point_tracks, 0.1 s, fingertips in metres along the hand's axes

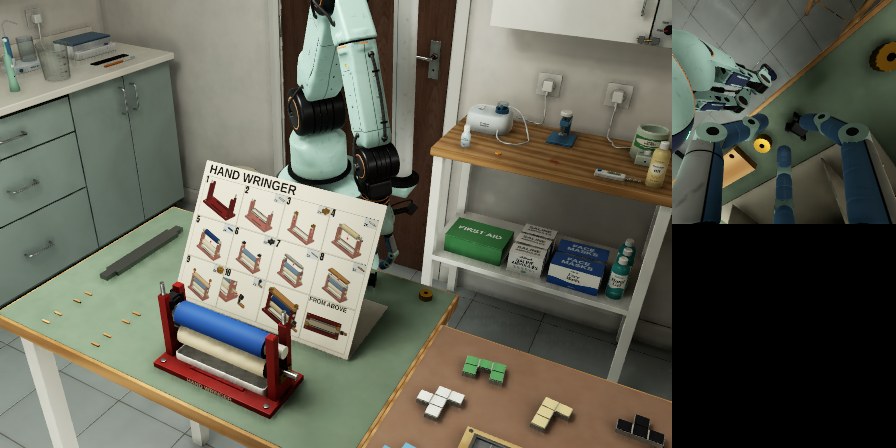R 81 76 1404, 0 79 61, -17 60 -78, 41, tips 0 -29 146, 25 14 146, -25 14 146. Base. Camera 816, 1 -87 -50
0: (373.0, 214.0, 1.331)
1: (372.9, 248.3, 1.428)
2: (369.6, 265.9, 1.380)
3 thumb: (0.000, -0.029, 0.146)
4 index: (0.025, 0.014, 0.146)
5 middle: (-0.025, 0.014, 0.146)
base: (0.000, 0.000, 0.000)

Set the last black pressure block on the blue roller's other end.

0: (372.9, 214.7, 1.333)
1: (372.8, 248.9, 1.430)
2: (369.5, 266.5, 1.382)
4 index: (0.024, 0.014, 0.146)
5 middle: (-0.025, 0.015, 0.146)
